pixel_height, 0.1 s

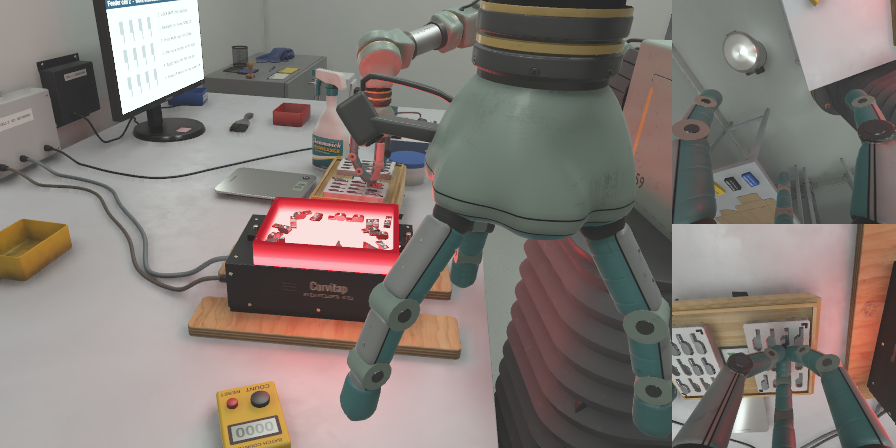R 83 394 1016, 0 100 0, -71 0 -70, 0, tips 0 -7 147, 6 6 147, -8 4 147. L 90 191 233, 0 100 0, 5 0 100, 142, tips 0 82 147, 71 -41 147, -71 -41 147. Base. Camera 517, 1 45 89, 100 -2 0

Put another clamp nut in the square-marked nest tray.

R370176121501499500499t500513493i486489490m515491490 L488346327 B500500500
